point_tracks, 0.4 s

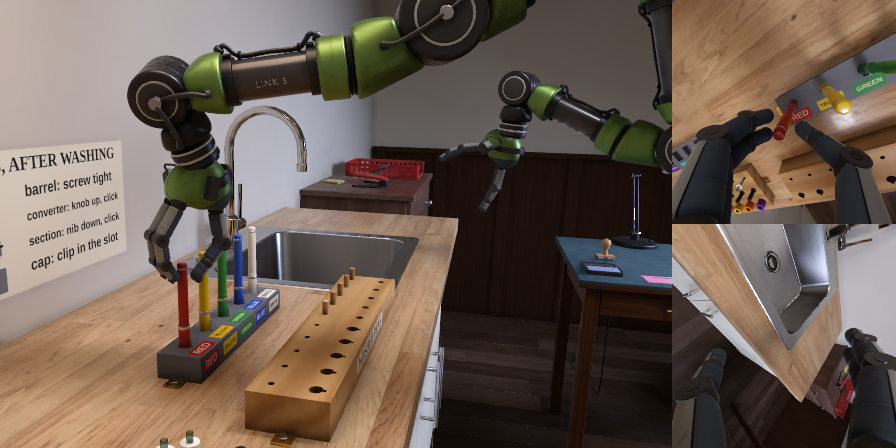R 300 -101 1349, -58 58 57, -53 -80 28, 126, tips 0 -75 146, 12 74 147, -12 74 147. L -204 61 784, -20 98 8, 74 10 67, 23, tips 0 21 145, 12 -20 146, -12 -20 146. Base. Camera 365, 2 -98 -20
0: (503.1, 145.3, 1.280)
1: (483.5, 204.4, 1.328)
2: (446.2, 155.1, 1.369)
3: (0.000, -0.075, 0.146)
4: (0.012, 0.074, 0.147)
5: (-0.012, 0.074, 0.147)
10: (199.3, 181.1, 0.774)
11: (197.5, 269.4, 0.798)
12: (168.2, 268.0, 0.769)
13: (0.000, 0.021, 0.145)
14: (0.012, -0.020, 0.146)
15: (-0.012, -0.020, 0.146)
base: (0.000, 0.000, 0.000)

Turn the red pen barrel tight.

0: (503.2, 145.2, 1.279)
1: (483.5, 204.3, 1.327)
2: (446.3, 155.0, 1.368)
10: (179.3, 178.9, 0.781)
11: (182.3, 266.5, 0.806)
12: (179.8, 269.9, 0.763)
13: (0.000, 0.020, 0.145)
14: (0.012, -0.020, 0.147)
